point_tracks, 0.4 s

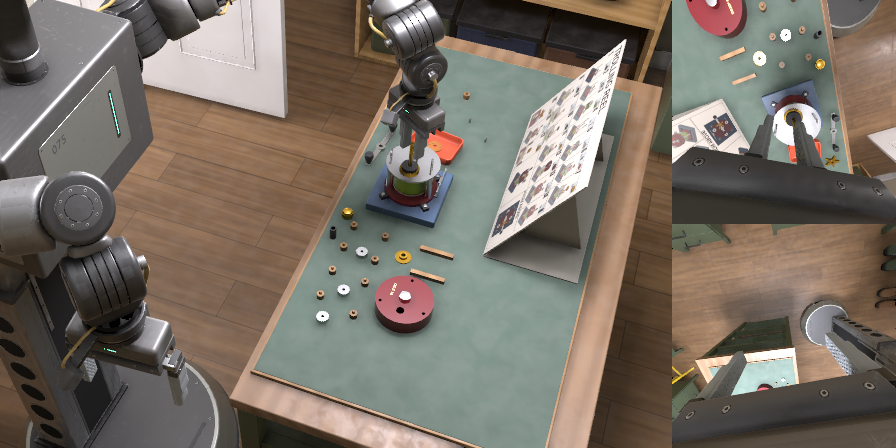R -248 193 1096, -1 66 75, -96 -22 17, 110. L 147 -148 1719, -1 65 76, -60 -61 52, 29. Base. Camera 1418, 2 -65 -76
0: (116.5, 324.9, 1.006)
1: (182.5, 393.8, 1.085)
2: (84.6, 367.8, 1.107)
10: (416.2, 98.6, 1.628)
11: (403.1, 138.8, 1.731)
12: (419.4, 153.1, 1.706)
base: (0.000, 0.000, 0.000)

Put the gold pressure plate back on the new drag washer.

0: (117.1, 325.8, 1.005)
1: (183.1, 394.6, 1.085)
2: (85.1, 368.5, 1.107)
10: (411.4, 163.9, 1.649)
11: (397.1, 202.5, 1.748)
12: (416.5, 212.1, 1.732)
